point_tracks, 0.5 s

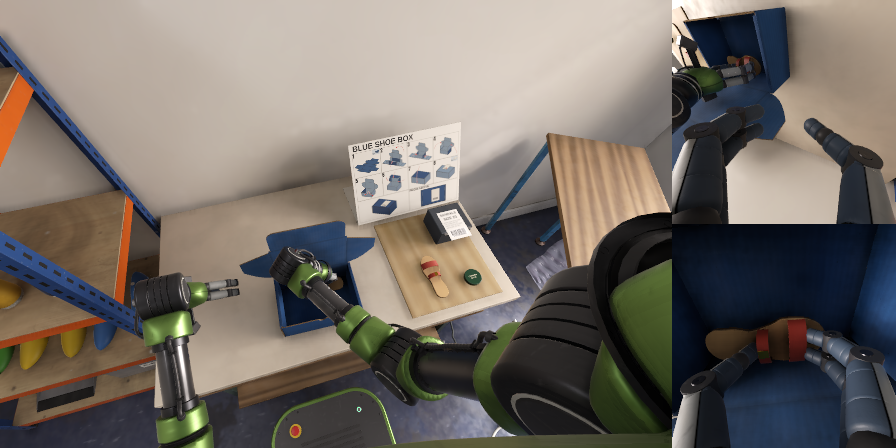R -65 190 966, -8 45 89, -97 17 -18, 47, tips 0 -34 145, 12 30 146, -12 29 146. L -284 169 791, 41 9 91, -89 27 37, 44, tips 0 31 145, 12 -30 146, -12 -30 146. Base. Head -16 56. Camera 972, 0 -56 -83
0: (315.2, 272.4, 0.859)
1: (324.6, 282.0, 0.972)
2: (303.6, 286.3, 0.960)
3: (0.000, -0.034, 0.145)
4: (0.012, 0.030, 0.146)
5: (-0.012, 0.029, 0.146)
10: (183.4, 295.1, 0.682)
11: (214.2, 291.8, 0.803)
12: (233.2, 287.1, 0.779)
13: (0.000, 0.031, 0.145)
14: (0.012, -0.030, 0.146)
15: (-0.012, -0.030, 0.146)
base: (0.000, 0.000, 0.000)
head: (-0.281, 0.977)

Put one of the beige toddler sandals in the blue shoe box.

0: (318.4, 277.4, 0.890)
1: (324.8, 286.6, 1.001)
2: (309.0, 289.8, 0.992)
3: (0.000, -0.021, 0.142)
4: (0.012, 0.021, 0.144)
5: (-0.012, 0.019, 0.144)
10: (183.3, 295.0, 0.682)
11: (214.1, 291.8, 0.803)
12: (233.1, 287.0, 0.779)
15: (-0.012, -0.030, 0.147)
head: (-0.279, 0.978)
